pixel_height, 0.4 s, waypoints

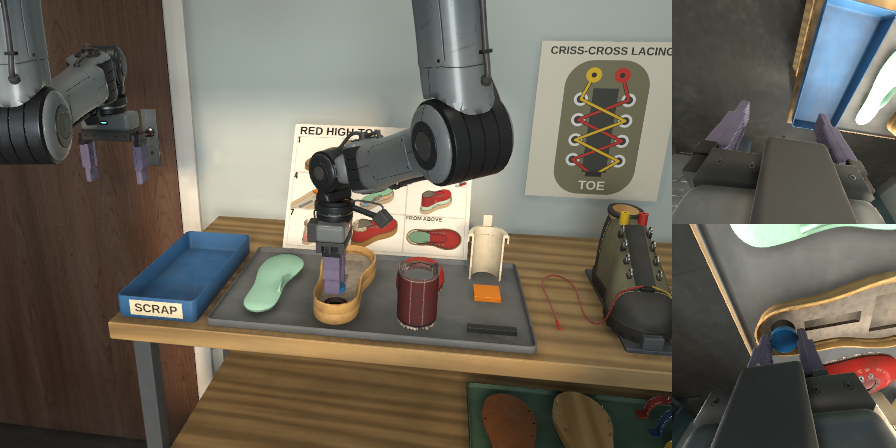R -2 477 985, 0 100 0, 18 0 98, 37. L -424 322 1135, 0 100 0, 99 0 -17, 94. Base. Camera 548, 0 35 94, 100 0 0

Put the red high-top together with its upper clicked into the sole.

R334289054500499500498 L116174225 B500500500
